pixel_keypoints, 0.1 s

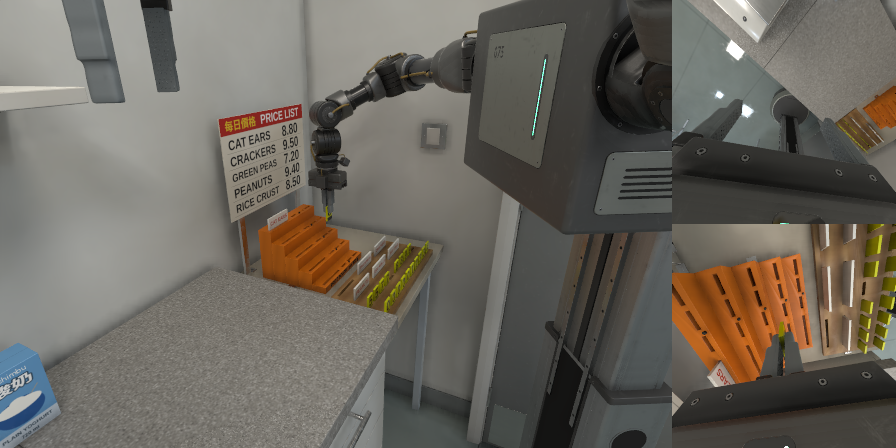R -24 -49 1227, 2 93 37, 89 15 -43, 5. L -169 -123 339, 2 92 38, -3 -38 92, 110. Base. Camera 1435, -2 -92 -38

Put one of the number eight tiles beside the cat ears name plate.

R475409512475464511479464514 L272093499 B500500500
